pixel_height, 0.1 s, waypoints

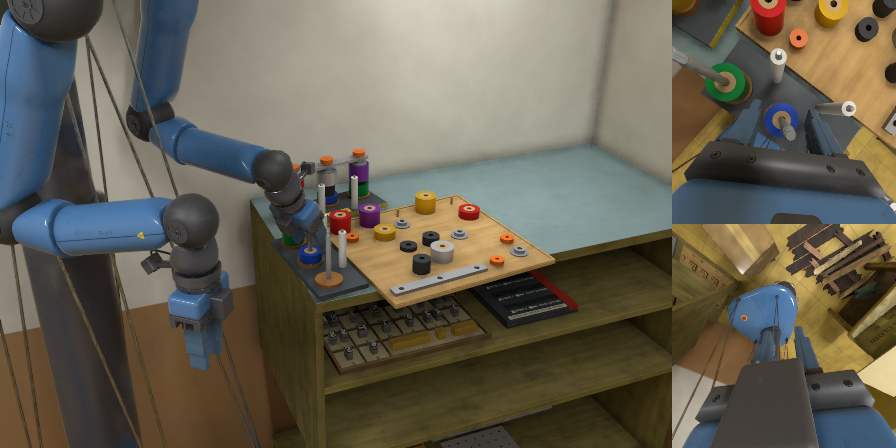R -203 684 915, 0 100 0, -35 0 -94, 30. L -59 745 1381, 29 88 38, 79 0 -62, 61. Base. Camera 808, -1 46 89, 100 1 0

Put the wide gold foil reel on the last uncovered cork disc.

R206353124 L325210117500499500500 B500500500
